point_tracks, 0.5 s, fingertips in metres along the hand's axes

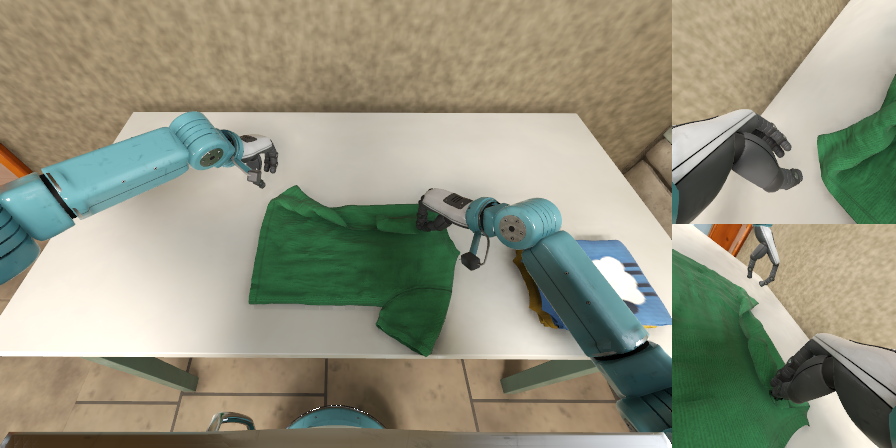R 185 0 652, -15 39 91, -55 -79 25, 0, tips 11 39 125, 21 46 124, 1 50 126. L -159 -110 691, 3 51 86, -34 81 -47, 30, tips 15 -24 125, 21 -70 125, 4 -70 125. Base. Head 0 54. Camera 1361, 0 -58 -81
0: (448.7, 196.2, 0.544)
1: (424.2, 226.5, 0.650)
2: (418.3, 219.1, 0.655)
3 thumb: (0.011, 0.039, 0.125)
4 index: (0.021, 0.046, 0.124)
5 middle: (0.001, 0.050, 0.126)
10: (250.7, 134.1, 0.588)
11: (259.8, 182.8, 0.679)
12: (269.8, 166.4, 0.702)
13 thumb: (0.015, -0.024, 0.125)
14 index: (0.021, -0.070, 0.125)
15 middle: (0.004, -0.070, 0.125)
base: (0.000, 0.000, 0.000)
head: (0.001, 0.950)

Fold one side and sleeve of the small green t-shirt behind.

3 thumb: (0.019, 0.077, 0.105)
4 index: (0.018, 0.025, 0.113)
5 middle: (0.005, 0.038, 0.118)
10: (272.7, 131.5, 0.603)
11: (278.7, 181.5, 0.689)
12: (285.2, 165.4, 0.716)
13 thumb: (0.015, -0.024, 0.124)
